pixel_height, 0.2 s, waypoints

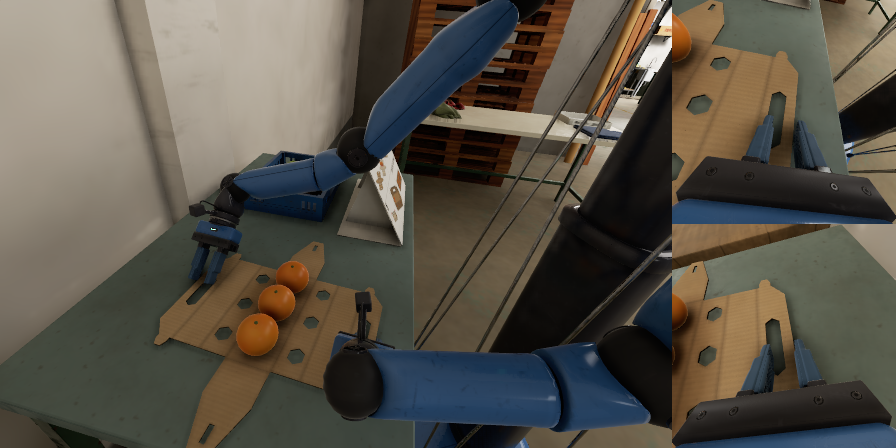R -271 500 518, -22 67 -71, -96 -1 29, 31. L 94 502 361, 21 67 71, 96 0 -28, 31. Base. Camera 521, 4 54 84, 100 -7 0

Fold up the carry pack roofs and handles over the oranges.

R201273031498499489501 L364339031503500511502 B500500500
